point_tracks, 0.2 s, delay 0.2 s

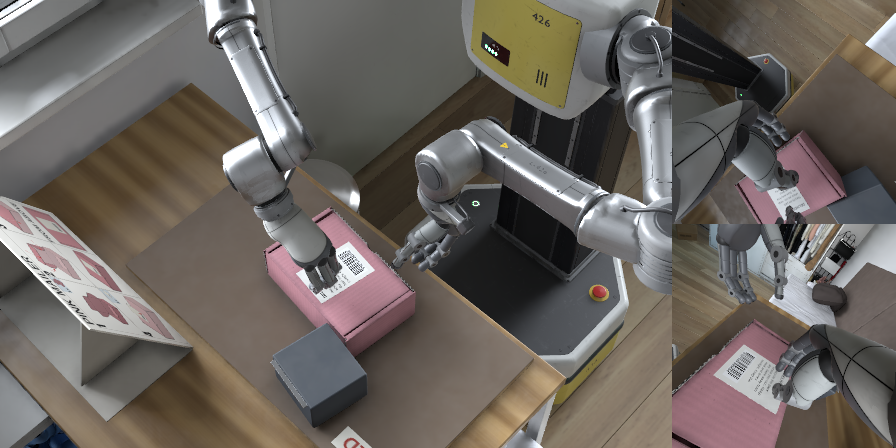R -30 75 1738, 10 53 84, 65 61 -46, 18, tips 16 34 133, 25 68 135, 7 68 135, -12 70 131. L 124 62 1690, -56 69 45, -61 3 -80, 49, tips 13 -18 134, 25 -84 136, 6 -83 136, -12 -84 131. Base. Camera 1591, -4 -57 -82
0: (308.8, 230.4, 1.637)
1: (310.1, 260.3, 1.747)
2: (324.7, 274.7, 1.729)
3: (0.016, 0.034, 0.133)
4: (0.025, 0.068, 0.135)
5: (0.007, 0.068, 0.135)
6: (-0.012, 0.070, 0.131)
10: (455.5, 209.5, 1.635)
11: (398.8, 261.9, 1.662)
12: (421.9, 259.5, 1.717)
13: (0.013, -0.018, 0.134)
14: (0.025, -0.084, 0.136)
15: (0.006, -0.083, 0.136)
16: (-0.012, -0.084, 0.131)
base: (0.000, 0.000, 0.000)

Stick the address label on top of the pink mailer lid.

0: (309.7, 241.5, 1.656)
1: (310.5, 270.9, 1.766)
2: (325.4, 285.7, 1.748)
3: (0.016, 0.032, 0.134)
4: (0.025, 0.069, 0.135)
5: (0.006, 0.068, 0.135)
10: (455.4, 209.3, 1.635)
11: (398.8, 261.6, 1.662)
12: (421.8, 259.2, 1.717)
14: (0.025, -0.083, 0.135)
